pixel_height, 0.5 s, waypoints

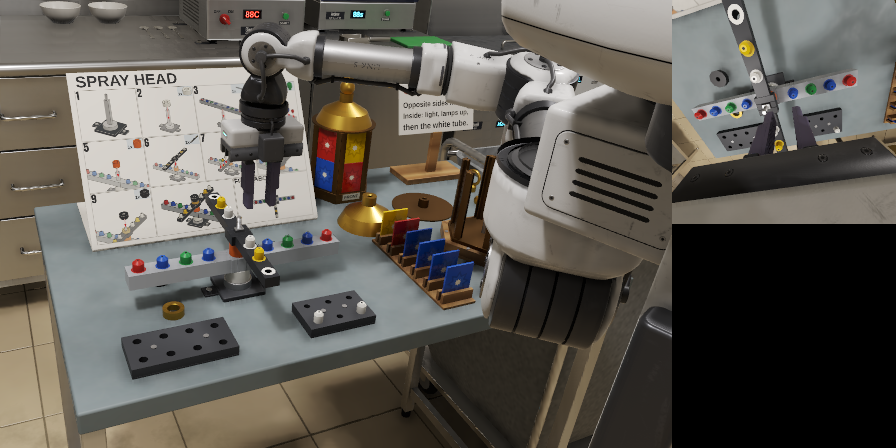R -77 434 901, -1 100 0, 89 1 45, 25. Base. Camera 590, 4 46 89, 100 -9 0

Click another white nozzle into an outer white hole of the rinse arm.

R310255112498500500500 B499500500
